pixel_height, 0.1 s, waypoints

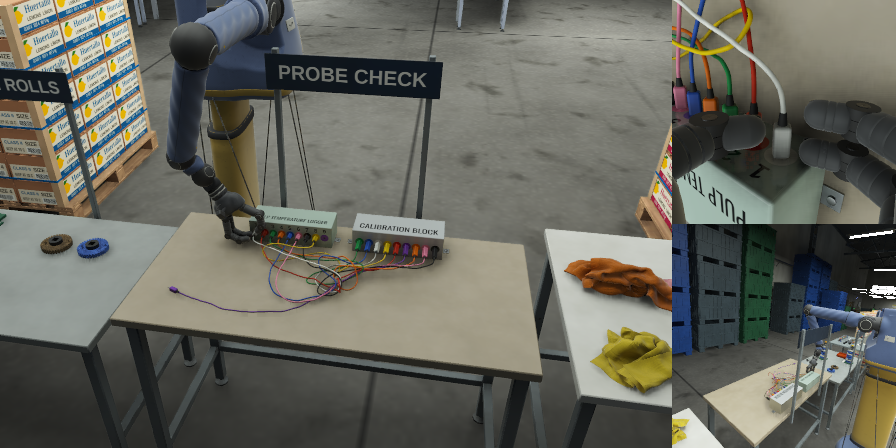R -278 1085 1636, 58 81 -13, -79 59 15, 25, tips 0 -25 159, 15 23 160, -15 22 160. Base. Camera 1123, 0 54 84, 100 0 0

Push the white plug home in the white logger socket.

R253234039500500500502t500501500i500500500m500504501 B500500500
